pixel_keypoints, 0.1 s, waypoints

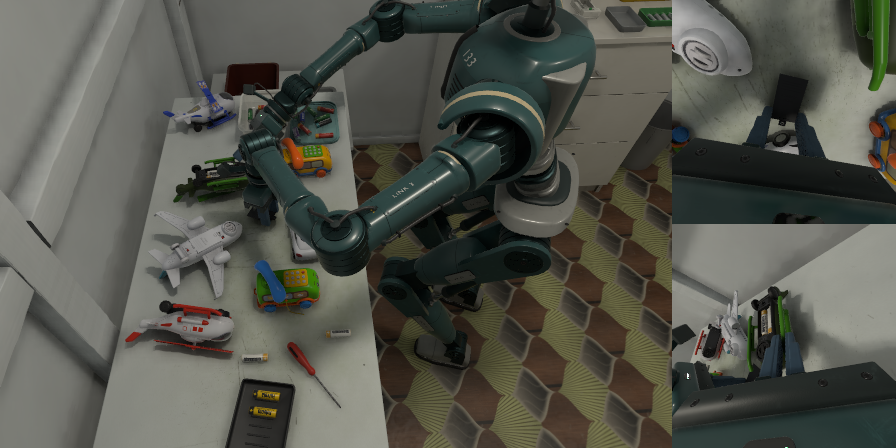R -235 -167 1133, -68 73 6, -29 -34 89, 6. L -153 -23 1081, 0 62 79, 37 -73 57, 33. Base. Camera 1614, 0 -62 -79

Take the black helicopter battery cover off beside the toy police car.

R436341500404398503403394497 L428434507435482497432492515 B500500500
